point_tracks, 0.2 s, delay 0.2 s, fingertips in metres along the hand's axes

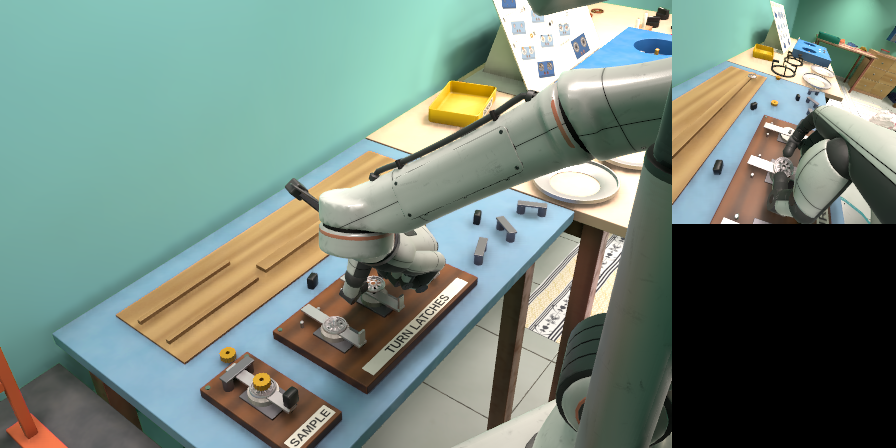R 58 93 1066, -19 65 74, 72 -42 55, 16, tips 25 39 155, 25 90 156, 9 64 88, -14 61 80, -31 60 72. Base. Camera 736, -4 -82 -57
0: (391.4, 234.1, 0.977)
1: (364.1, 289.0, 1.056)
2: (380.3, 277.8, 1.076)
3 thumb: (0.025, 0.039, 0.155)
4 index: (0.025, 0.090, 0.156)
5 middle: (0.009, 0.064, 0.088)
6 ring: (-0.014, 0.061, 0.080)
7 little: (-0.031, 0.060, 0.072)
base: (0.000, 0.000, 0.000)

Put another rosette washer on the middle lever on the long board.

0: (391.2, 236.9, 0.980)
1: (367.5, 289.0, 1.063)
2: (376.7, 282.6, 1.074)
3 thumb: (0.025, 0.045, 0.153)
4 index: (0.026, 0.084, 0.154)
5 middle: (0.009, 0.064, 0.089)
6 ring: (-0.015, 0.061, 0.080)
7 little: (-0.030, 0.059, 0.073)
